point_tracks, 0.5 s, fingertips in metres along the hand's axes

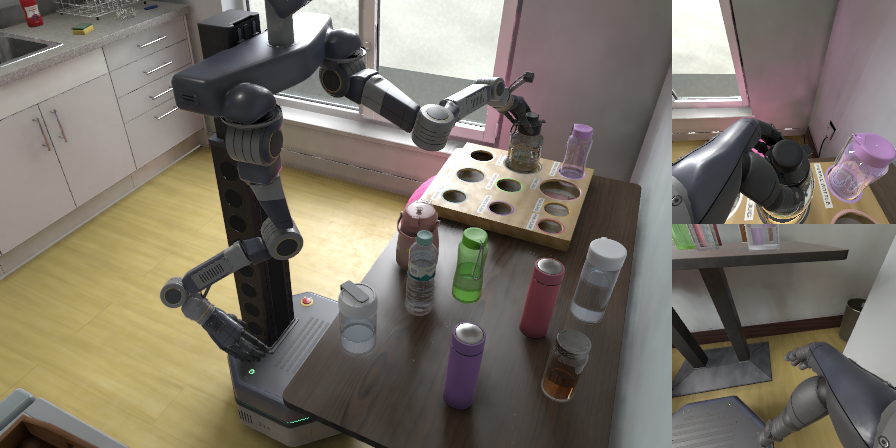R -222 301 1434, 51 42 75, 58 47 -67, 96, tips 15 -12 123, 21 106 124, 4 106 125, -13 107 122, -28 104 102. L 606 -310 1679, 62 71 33, -27 59 -77, 61, tips 15 -8 125, 21 -84 126, 4 -85 126, -13 -81 122, -28 -81 110. Base. Camera 1692, -3 -81 -59
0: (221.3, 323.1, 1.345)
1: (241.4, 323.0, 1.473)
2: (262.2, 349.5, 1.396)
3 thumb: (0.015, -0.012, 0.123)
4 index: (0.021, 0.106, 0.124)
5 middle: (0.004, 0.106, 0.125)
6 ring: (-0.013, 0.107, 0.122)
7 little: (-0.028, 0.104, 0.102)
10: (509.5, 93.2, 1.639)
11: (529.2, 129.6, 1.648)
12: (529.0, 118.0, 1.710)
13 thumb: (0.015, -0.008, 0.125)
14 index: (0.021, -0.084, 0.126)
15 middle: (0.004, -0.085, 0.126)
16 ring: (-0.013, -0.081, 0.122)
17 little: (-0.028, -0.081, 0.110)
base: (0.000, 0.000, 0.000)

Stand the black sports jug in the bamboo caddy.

0: (221.2, 323.2, 1.345)
1: (241.3, 323.0, 1.473)
2: (262.1, 349.5, 1.396)
10: (509.0, 94.0, 1.642)
11: (528.8, 129.3, 1.656)
12: (528.5, 119.8, 1.707)
13 thumb: (0.016, -0.045, 0.118)
14 index: (0.020, -0.064, 0.123)
15 middle: (0.004, -0.074, 0.124)
16 ring: (-0.012, -0.076, 0.121)
